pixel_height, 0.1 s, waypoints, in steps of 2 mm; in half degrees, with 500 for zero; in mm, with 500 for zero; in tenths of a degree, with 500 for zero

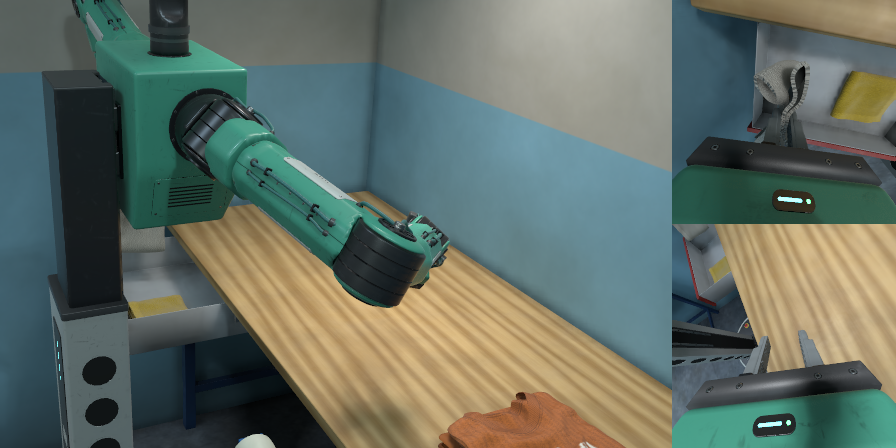R 128 689 1376, -30 77 56, 95 22 20, 42. L -509 803 2012, -4 100 9, 45 10 -89, 10. Base. Camera 1696, 2 37 93, 100 -6 0

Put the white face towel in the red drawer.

R377289503500500500500 L135221426500500500496 B500500500
